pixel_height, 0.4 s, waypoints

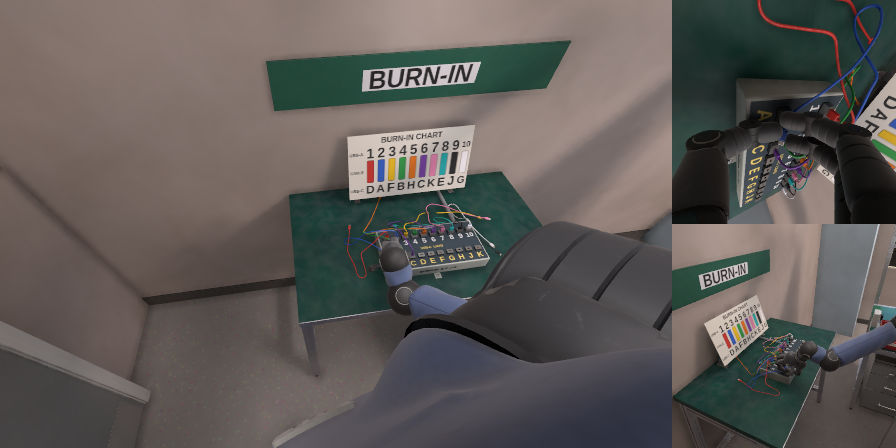R 202 883 583, 20 80 57, -31 -50 81, 0, tips 0 -13 159, 15 4 160, -15 12 161. Base. Head -35 50. Camera 953, 0 77 64, 100 0 0

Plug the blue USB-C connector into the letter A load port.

R395257074t500507496i500498497m500493497 B500500500 E501500
